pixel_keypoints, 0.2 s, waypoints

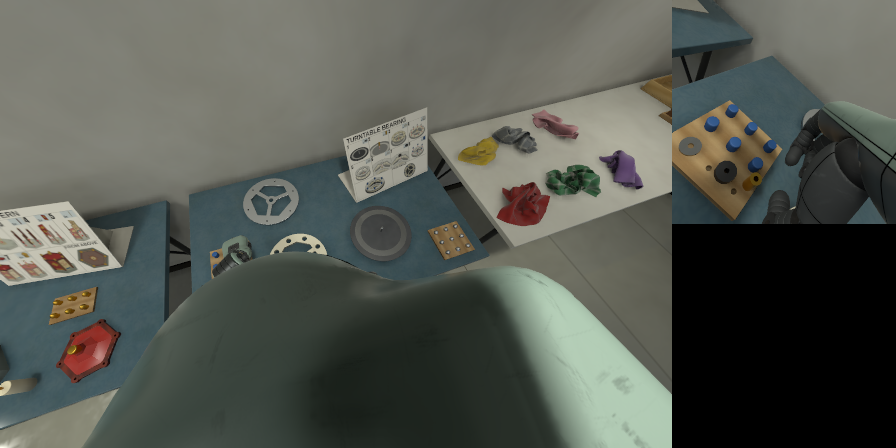R -332 134 807, 0 46 89, -47 -78 41, 20, tips 22 28 128, 23 82 130, 8 53 89, -13 48 79. Base. Camera 1678, 0 -46 -89

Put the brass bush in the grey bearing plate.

R394536501408559503406549498t500500500i499501501m500500500r500500501
